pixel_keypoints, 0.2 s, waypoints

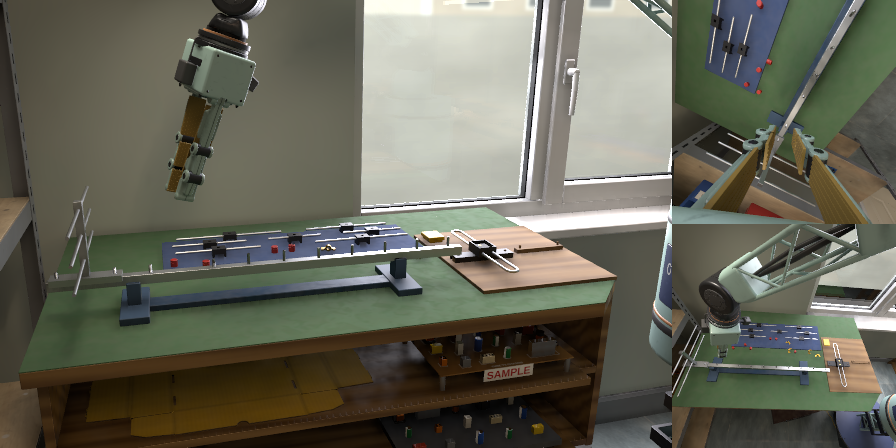R -271 -72 1144, -33 92 21, 55 36 -75, 33. Base. Camera 1293, 0 -96 -29

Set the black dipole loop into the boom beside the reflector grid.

R399348520375438519391451523
